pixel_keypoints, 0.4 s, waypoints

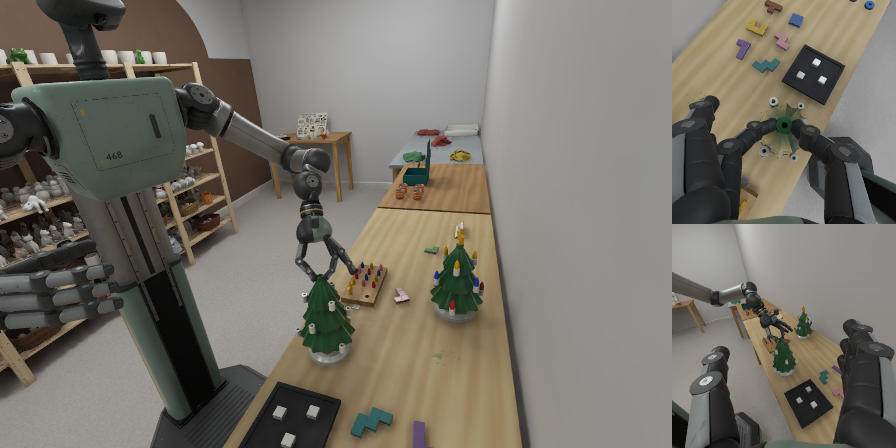R -320 55 413, 73 -25 64, 69 28 -67, 126, tips 0 -75 145, 23 74 147, 0 74 147, -23 74 147. L -39 126 784, 15 97 -21, -99 14 -5, 12, tips 0 16 144, 23 -79 145, 0 -14 146, -23 -89 140. Base. Camera 688, -9 -90 -42

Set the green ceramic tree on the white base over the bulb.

R130616500248533500267596500 L477505500480575500488573500t500479490i500500500m500532482r500500500 B500500500
